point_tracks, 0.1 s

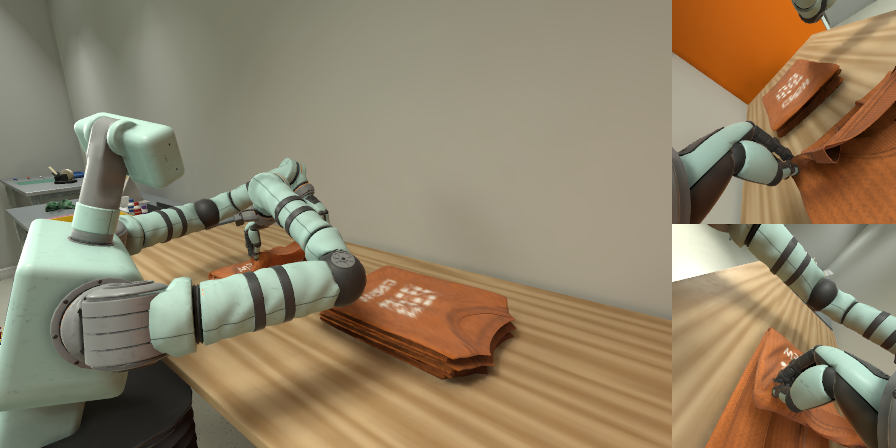R -198 81 897, 5 97 25, -55 -18 81, 0, tips 14 39 102, 18 48 105, 5 47 105. L -50 29 1056, 8 97 24, -80 -8 60, 0, tips 15 -35 104, 18 -47 107, 3 -38 102. Base. Camera 437, -4 -96 -27
0: (250.1, 208.7, 0.867)
1: (256.9, 256.7, 0.889)
2: (253.9, 254.7, 0.905)
3: (0.014, 0.039, 0.102)
4: (0.018, 0.048, 0.105)
5: (0.005, 0.047, 0.105)
10: (314.1, 192.3, 1.027)
11: (315.2, 232.4, 1.062)
12: (320.5, 233.1, 1.050)
13: (0.015, -0.035, 0.104)
14: (0.018, -0.047, 0.107)
15: (0.003, -0.038, 0.102)
base: (0.000, 0.000, 0.000)

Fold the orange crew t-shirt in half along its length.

0: (255.1, 215.6, 0.859)
1: (261.9, 263.9, 0.881)
2: (258.8, 261.7, 0.897)
3: (0.019, 0.070, 0.080)
4: (0.016, 0.021, 0.090)
5: (0.004, 0.035, 0.098)
10: (318.9, 198.4, 1.020)
11: (320.0, 238.6, 1.054)
12: (325.3, 239.3, 1.042)
13: (0.020, -0.075, 0.077)
14: (0.014, -0.015, 0.088)
15: (0.005, -0.031, 0.098)
